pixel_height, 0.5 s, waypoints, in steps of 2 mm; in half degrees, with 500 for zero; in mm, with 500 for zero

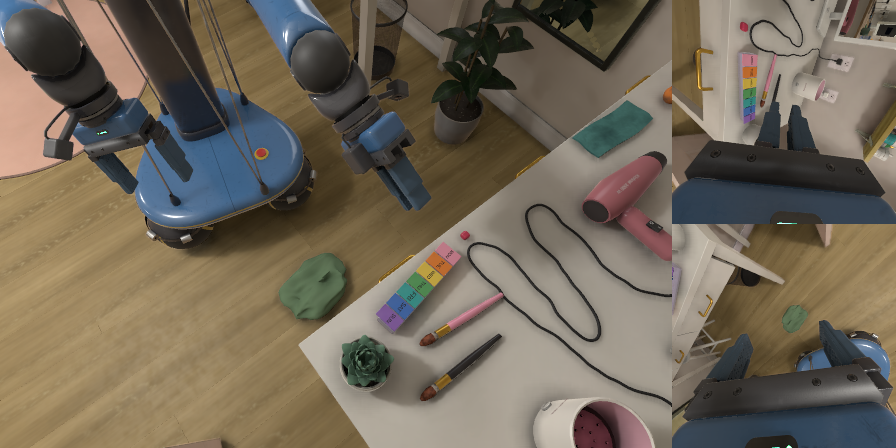R -297 548 345, 27 92 -28, -96 27 -4, 94. L 102 511 281, 58 58 -57, 40 -82 -42, 16. Camera 1395, -2 90 43, 100 2 0

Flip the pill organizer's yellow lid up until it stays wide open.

R181209366 L403230384
